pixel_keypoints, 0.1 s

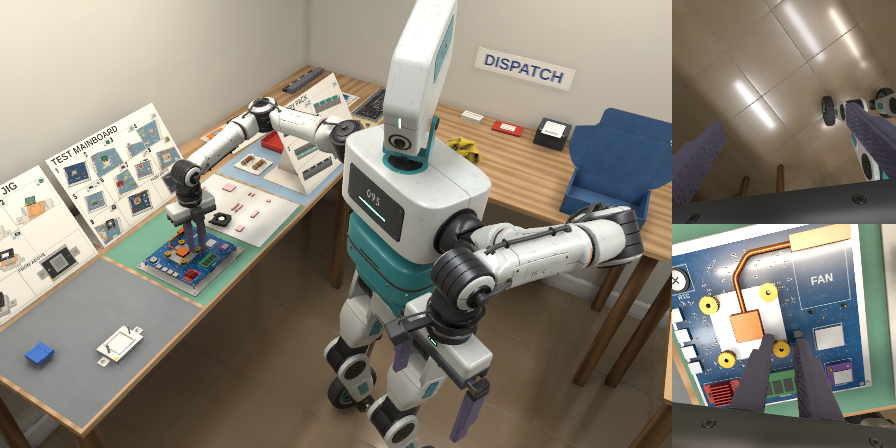R -409 63 1596, -5 76 65, 76 -39 52, 22. L 142 266 835, -5 77 64, -54 -56 63, 128. Base. Camera 1146, 5 -77 -64

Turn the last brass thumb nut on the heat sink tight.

R356484499356540494367524503 L604683500
